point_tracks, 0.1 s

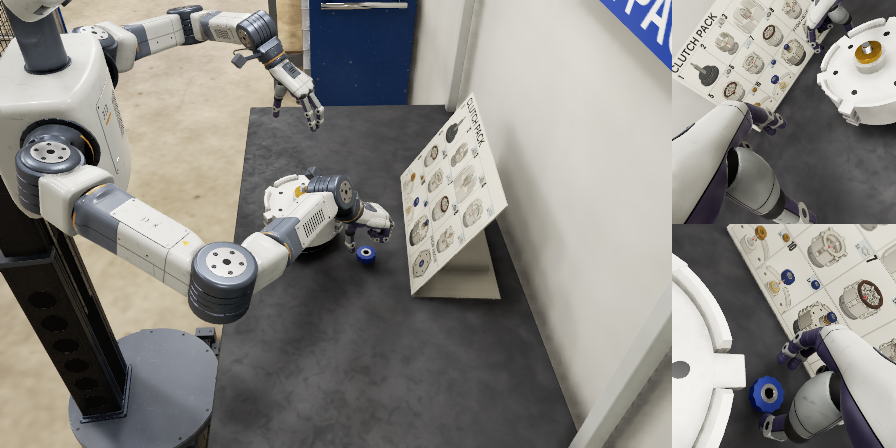R 68 39 1270, -1 74 68, 85 -35 39, 60, tips 15 10 124, 24 84 125, 6 85 126, -10 40 66, -22 39 60. L -99 -256 1378, -1 74 68, -88 -32 34, 96, tips 15 9 124, 24 -102 125, 6 -102 125, -10 -40 66, -21 -39 60. Base. Camera 939, 1 -74 -67
0: (367.8, 199.7, 1.189)
1: (350.4, 247.0, 1.255)
2: (379.7, 234.2, 1.286)
3: (0.015, 0.010, 0.124)
4: (0.024, 0.084, 0.125)
5: (0.006, 0.085, 0.126)
6: (-0.010, 0.040, 0.066)
7: (-0.022, 0.039, 0.060)
10: (292.4, 73.0, 1.297)
11: (274.4, 112.0, 1.398)
12: (315.1, 124.4, 1.358)
13: (0.015, 0.009, 0.124)
14: (0.024, -0.102, 0.125)
15: (0.006, -0.102, 0.125)
16: (-0.010, -0.040, 0.066)
17: (-0.021, -0.039, 0.060)
base: (0.000, 0.000, 0.000)

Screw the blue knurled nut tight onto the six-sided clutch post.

0: (367.3, 205.0, 1.197)
1: (349.9, 251.8, 1.262)
2: (379.2, 238.9, 1.293)
3: (0.015, 0.009, 0.124)
5: (0.006, 0.084, 0.125)
10: (292.3, 73.1, 1.297)
11: (274.3, 112.0, 1.398)
12: (315.0, 124.4, 1.358)
14: (0.023, -0.102, 0.125)
